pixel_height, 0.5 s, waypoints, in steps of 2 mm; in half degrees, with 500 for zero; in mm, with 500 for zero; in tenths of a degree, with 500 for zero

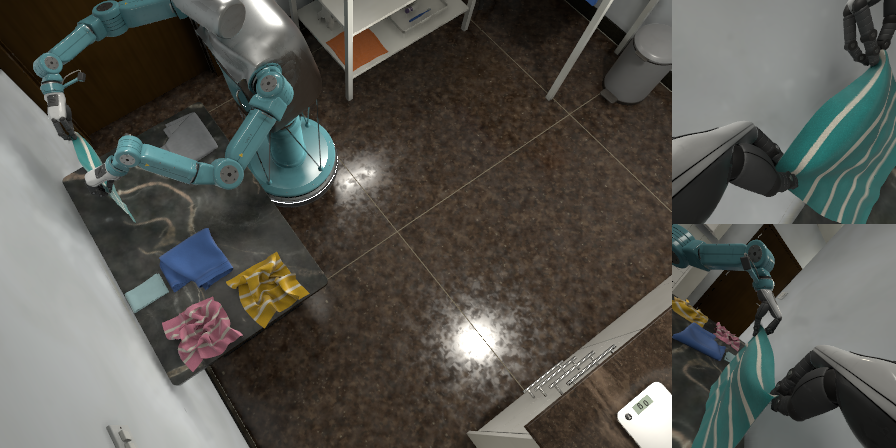R -896 1385 866, 7 89 -45, 15 -45 -88, 0, tips 13 41 124, 22 49 125, 4 48 126. L -755 1389 671, -20 98 -8, 91 21 34, 0, tips 14 -39 125, 20 -50 125, 4 -49 126. Base. Camera 2409, -3 93 37, 100 3 0

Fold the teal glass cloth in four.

R085135496500500499501t502513496i498490496m501495497 L118188494501500499500t502485496i499509496m500505497
